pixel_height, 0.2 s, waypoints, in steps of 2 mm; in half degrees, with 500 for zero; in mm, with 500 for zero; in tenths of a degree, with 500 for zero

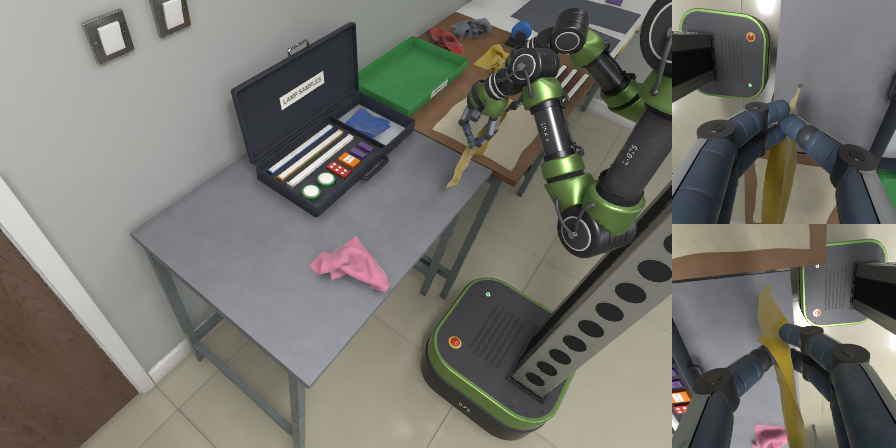R 511 695 1019, 3 100 -2, 78 -4 -63, 0, tips 0 -6 147, 12 5 148, -12 5 147. L 381 694 857, 3 100 -2, -78 3 62, 0, tips 0 6 146, 12 -4 147, -12 -5 148. Base. Camera 1761, 4 77 63, 100 -5 0

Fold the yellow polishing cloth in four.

R518113524500500500501t500513493i500488494m500490495 L483151524t500488494i500510496m500511495 B500500500
